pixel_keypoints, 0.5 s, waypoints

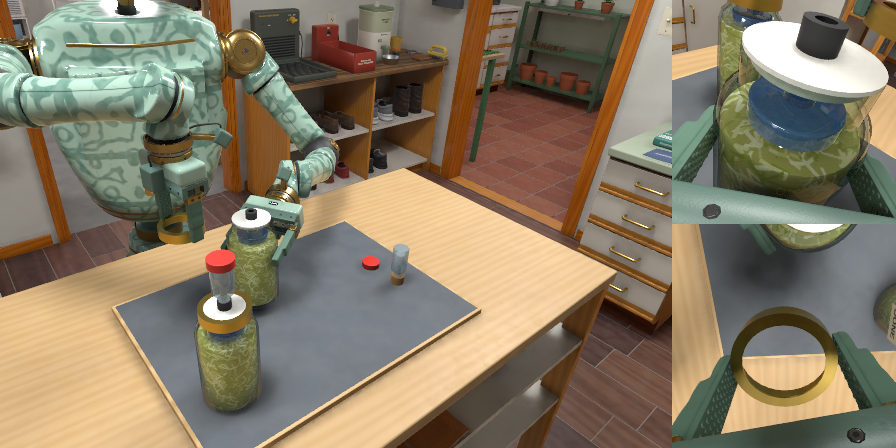R -250 0 796, -4 85 52, 75 37 -54, 73. L -151 51 882, -31 69 -65, -95 -20 25, 89. Base. Camera 1482, 4 -86 -51

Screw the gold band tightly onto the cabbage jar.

R350340501341435492377456510 L416471511359522521403544512 B500500500
